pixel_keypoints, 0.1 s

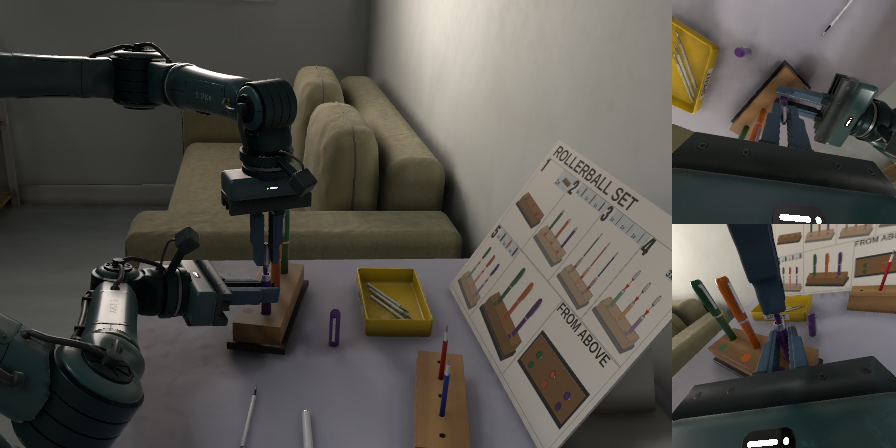R -97 95 970, 88 4 48, 43 35 -83, 13. L -96 42 944, -4 92 40, -91 12 -39, 11. Base. Camera 548, 5 -92 -39

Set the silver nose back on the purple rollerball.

R348599500429594494434604505 L429426501422549503435546499 B500500500
